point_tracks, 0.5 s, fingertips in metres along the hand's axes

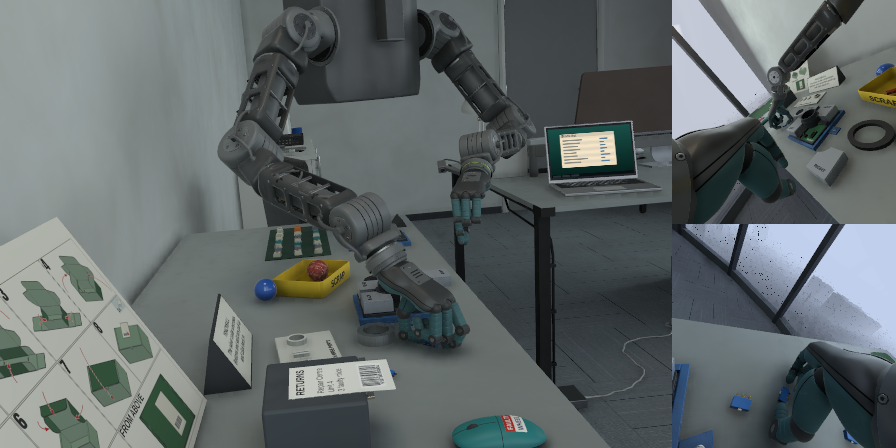R 145 188 960, 9 97 21, 78 6 -62, 19, tips 17 23 106, 17 70 108, 6 43 75, -10 40 66. L 250 26 1253, -2 100 -7, 37 7 93, 9, tips 15 -30 124, 15 -64 125, 7 -44 74, -10 -41 66. Base. Camera 391, -8 -97 -21
0: (426.5, 271.3, 0.935)
1: (420.1, 345.4, 0.972)
2: (442.5, 350.1, 0.948)
3 thumb: (0.017, 0.023, 0.106)
4 index: (0.017, 0.070, 0.108)
5 middle: (0.006, 0.043, 0.075)
6 ring: (-0.010, 0.040, 0.066)
10: (462.5, 175.7, 1.261)
11: (463.2, 236.6, 1.266)
12: (460.5, 235.9, 1.239)
13 thumb: (0.015, -0.030, 0.124)
14 index: (0.015, -0.064, 0.125)
15 middle: (0.007, -0.044, 0.074)
16 ring: (-0.010, -0.041, 0.066)
base: (0.000, 0.000, 0.000)

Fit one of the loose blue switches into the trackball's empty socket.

0: (426.4, 271.7, 0.936)
1: (422.6, 346.3, 0.969)
2: (439.3, 349.8, 0.951)
3 thumb: (0.018, 0.028, 0.106)
4 index: (0.018, 0.062, 0.107)
10: (462.4, 175.7, 1.261)
11: (463.1, 236.6, 1.266)
12: (460.5, 235.9, 1.240)
13 thumb: (0.015, -0.031, 0.124)
15 middle: (0.006, -0.043, 0.074)
